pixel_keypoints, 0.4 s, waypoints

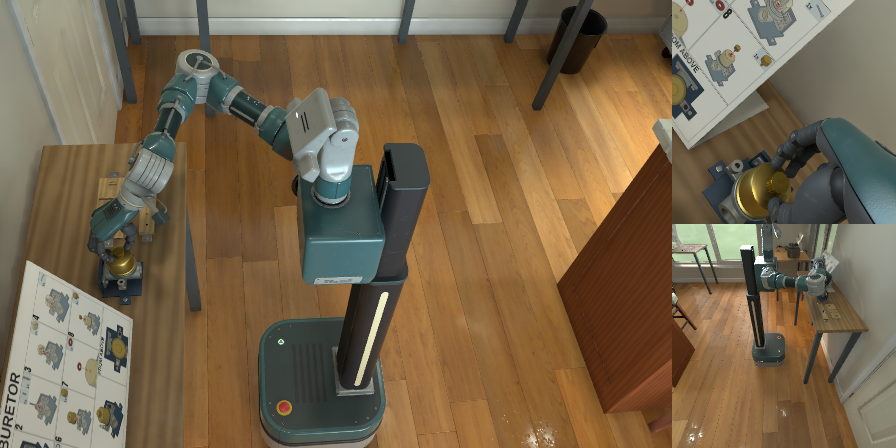R -473 58 1405, -10 60 79, -86 35 -37, 26, tips 11 26 123, 26 67 125, 5 68 125, -10 42 59, -22 39 53. Base. Camera 2193, 9 -58 -81

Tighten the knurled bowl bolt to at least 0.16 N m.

R273489499291530501275546499t504500501i499501500m501500500r500498505l500500504 B500500500
